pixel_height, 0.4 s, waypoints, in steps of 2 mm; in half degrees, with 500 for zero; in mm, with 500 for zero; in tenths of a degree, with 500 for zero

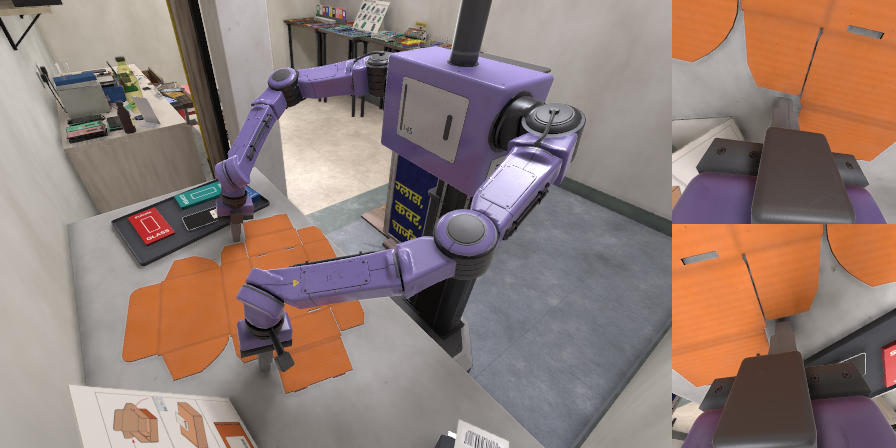R -296 652 750, -14 99 -5, -93 -15 -35, 0. L -146 652 356, -13 99 -5, 93 14 34, 0. Base. Camera 1465, 0 63 78, 100 0 0

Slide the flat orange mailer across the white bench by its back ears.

R238237406500499499500 L270359406500498500500 B500500500
